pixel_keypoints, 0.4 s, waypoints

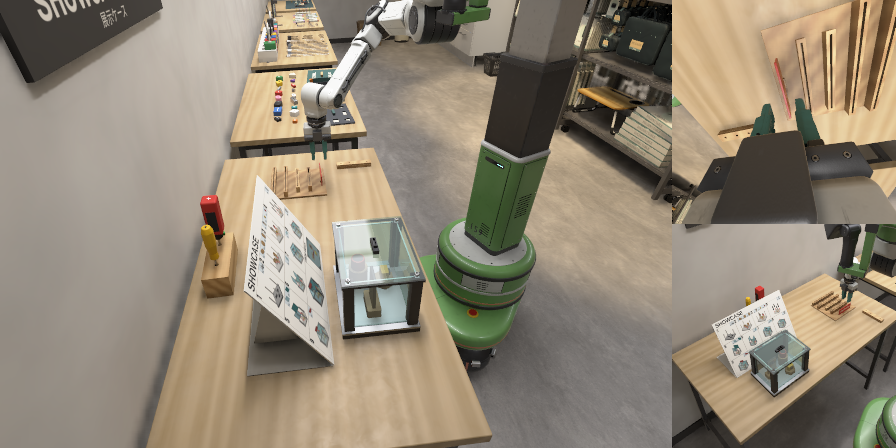R -62 -254 1427, 4 79 61, -100 6 -1, 32. Base. Camera 768, -4 -80 -60

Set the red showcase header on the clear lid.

R482377530490419529476421527
